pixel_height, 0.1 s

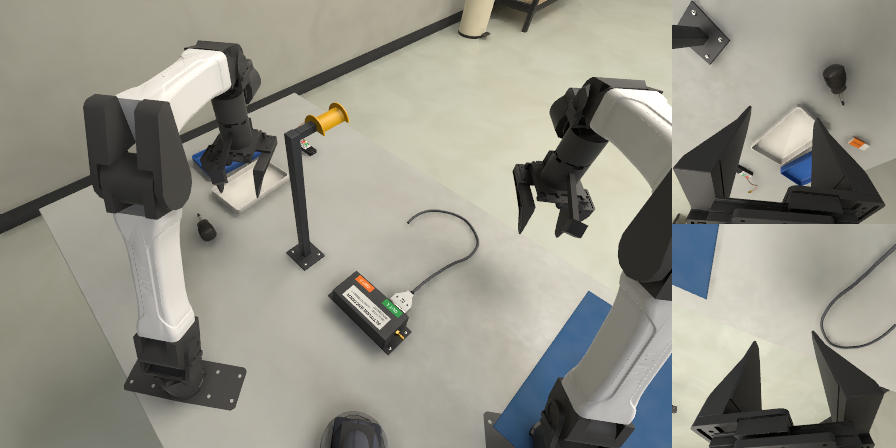R 382 515 419, 1 100 4, -99 0 14, 64. L -199 513 523, -2 100 0, -99 -1 16, 75. Camera 641, 0 77 64, 100 0 0

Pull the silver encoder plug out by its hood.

R526233127500509501496
